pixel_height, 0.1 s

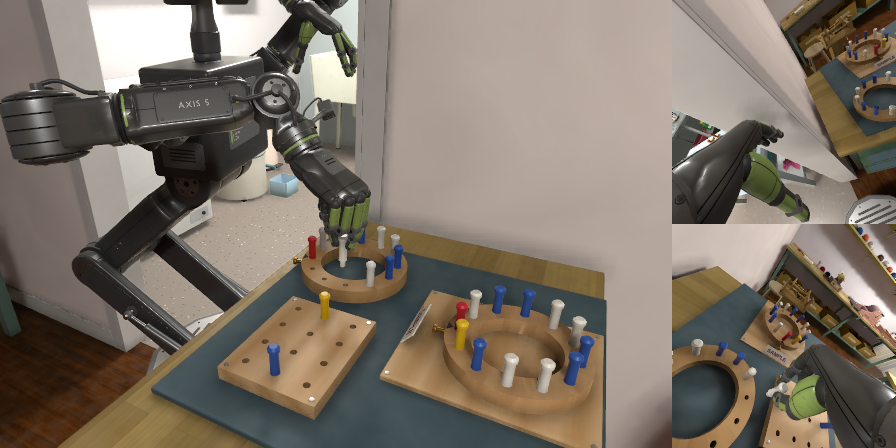R 12 318 614, 1 100 -2, 83 -2 -55, 1, tips 15 35 124, 17 57 126, 7 45 63, -10 42 57, -22 41 51. L -28 132 1052, 0 100 0, -96 0 26, 96, tips 15 12 123, 21 -106 124, 4 -106 125, -13 -107 122, -28 -104 102. Camera 441, 0 43 90, 100 0 0

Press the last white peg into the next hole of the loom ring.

R345249096501495500499t501509497i501491497m500499501r499500500l501499501 L322069309500500500500
